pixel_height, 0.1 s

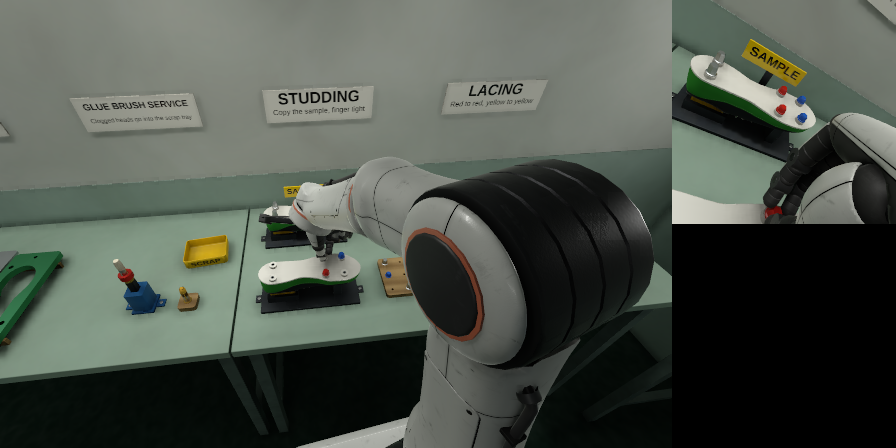R -33 616 579, 0 100 0, 17 0 98, 4, tips 21 52 176, 34 77 178, 9 78 178, -15 61 80, -31 59 72. Base. Camera 761, 0 67 75, 100 0 0

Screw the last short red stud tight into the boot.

R322250145500537500496t501510497i498494498m500494497r501500500l501500501 B500500500
